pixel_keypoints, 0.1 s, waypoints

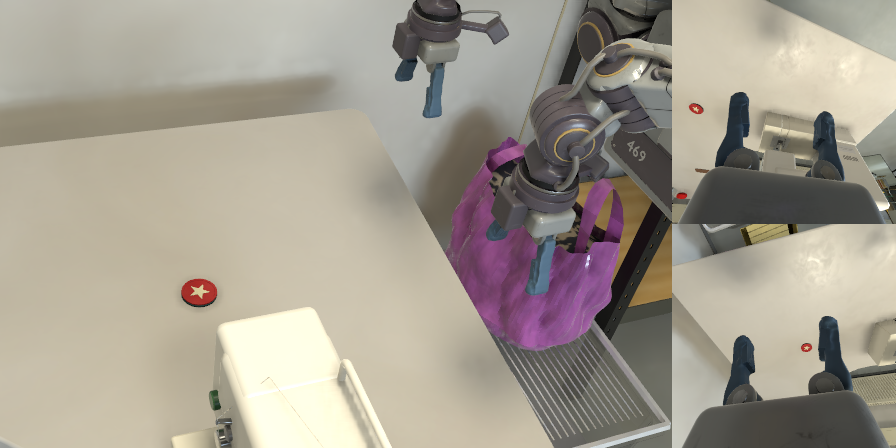R 109 -177 1179, -13 74 66, 37 66 -66, 72. L 199 36 977, -13 74 66, 37 66 -66, 72. Base. Camera 925, 13 -74 -66

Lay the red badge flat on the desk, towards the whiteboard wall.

R598179500 L710421499 B518494560
